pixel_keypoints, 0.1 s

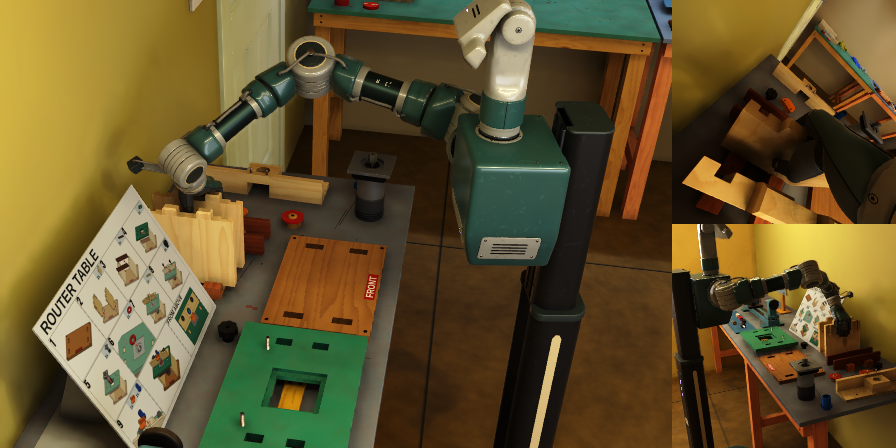R -297 -9 1913, -4 84 54, 15 -53 83, 14, tips 15 30 125, 21 59 125, 4 59 125, -13 59 122, -28 58 110. Base. Camera 1172, 3 -84 -55

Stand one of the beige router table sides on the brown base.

R356416499358494502360487496t502525491i499490496m500494497r501496499l500498500 B500500500
